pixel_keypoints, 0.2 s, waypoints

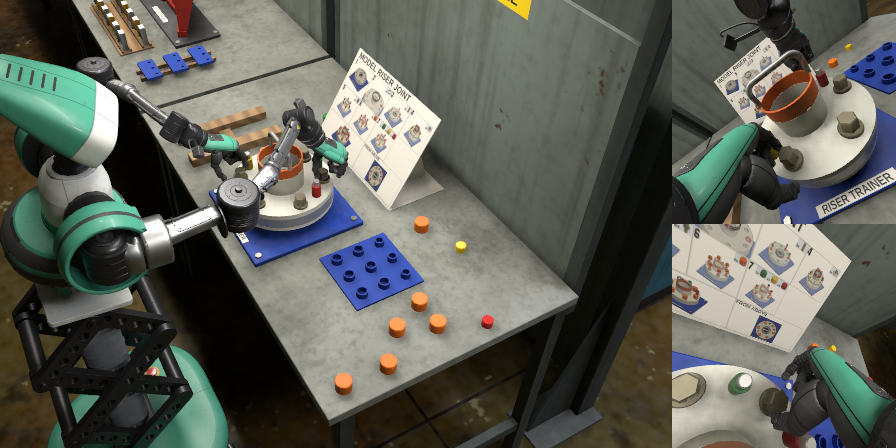R -19 -136 1949, -13 72 68, 98 -2 21, 30, tips 9 14 124, 15 75 125, 6 43 74, -10 40 66, -21 40 59. L -279 -140 1946, 14 71 70, -86 43 -26, 28, tips 15 -19 124, 13 -81 126, 6 -43 74, -10 -40 66, -21 -39 60. Base. Camera 2220, -1 -72 -70

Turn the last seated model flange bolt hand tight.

R499366505486419506501419505t508505500i500499500m499500500r500500500l500500501 L385376492390433494402425492t500500500i502508499m500500500r500500500l500500500 B500500500
